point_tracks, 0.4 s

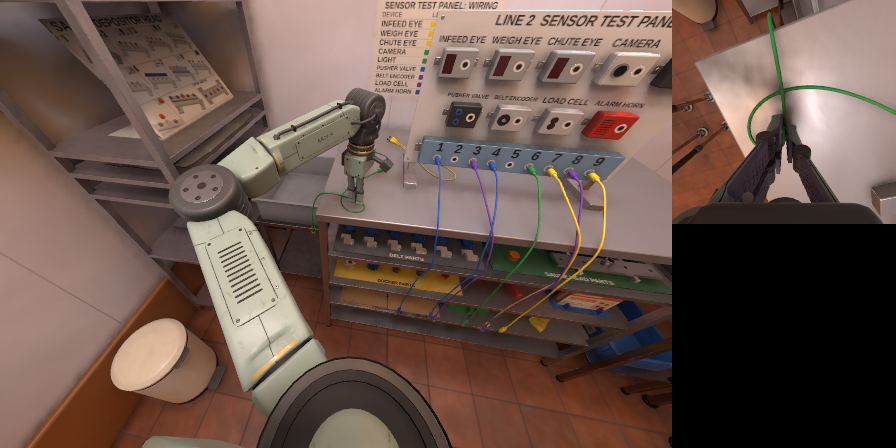R 62 -80 664, 0 70 71, 48 -62 62, 4. Base. Head 10 45. Camera 1314, 0 -71 -71
0: (359.1, 159.3, 0.578)
1: (354.2, 198.2, 0.656)
2: (357.6, 193.8, 0.671)
base: (0.000, 0.000, 0.000)
head: (0.173, 0.785)

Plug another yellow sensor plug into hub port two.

0: (358.9, 159.5, 0.579)
1: (350.6, 202.8, 0.642)
2: (360.7, 189.9, 0.686)
head: (0.172, 0.784)
